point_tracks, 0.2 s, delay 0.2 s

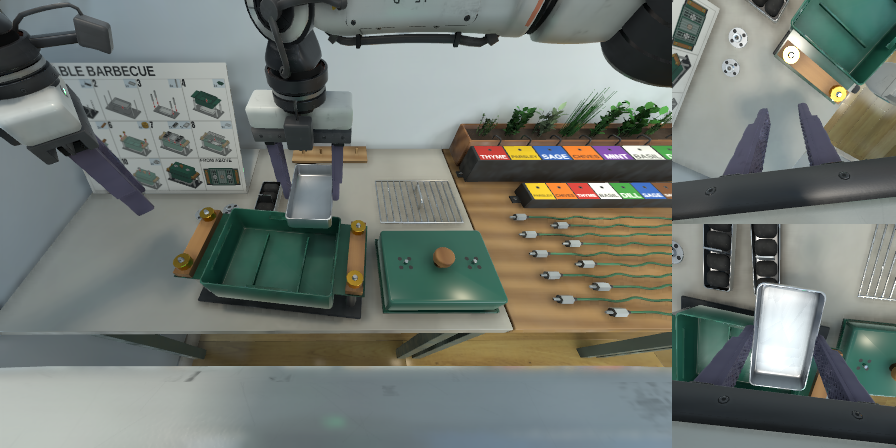R -43 -60 429, 0 57 82, 100 3 -2, 75. L -310 -43 372, 0 57 82, 64 63 -44, 38. Base. Head 0 55. Camera 1293, 0 -57 -82
0: (303.4, 130.5, 0.331)
1: (284.5, 189.2, 0.430)
2: (337.2, 190.5, 0.428)
10: (63.8, 125.5, 0.274)
11: (140.9, 206.6, 0.359)
12: (130.8, 185.2, 0.385)
base: (0.000, 0.000, 0.000)
head: (-0.001, 0.960)

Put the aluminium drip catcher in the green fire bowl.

0: (254.8, 177.7, 0.302)
1: (248.1, 227.7, 0.403)
2: (301.1, 232.3, 0.397)
10: (63.7, 125.4, 0.273)
11: (140.9, 206.5, 0.359)
12: (130.7, 185.1, 0.384)
